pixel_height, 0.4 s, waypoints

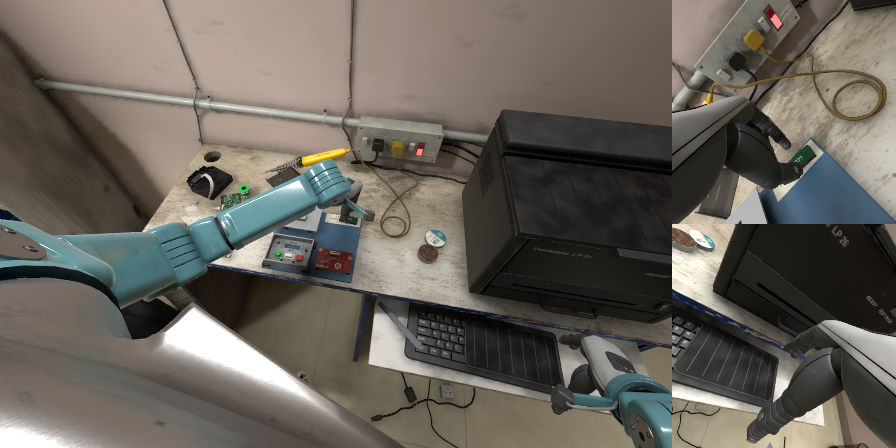R 381 558 105, 0 100 0, 52 0 85, 96, tips 15 -12 123, 21 106 124, 4 106 125. L 33 588 470, 0 100 0, -34 0 -94, 12, tips 15 -28 124, 16 -66 125, 7 -44 71. Base. Head 31 53. Camera 626, 0 80 60, 100 0 0

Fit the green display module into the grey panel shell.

L349205059500521500502t500501500i499498500m500500503 B500500500
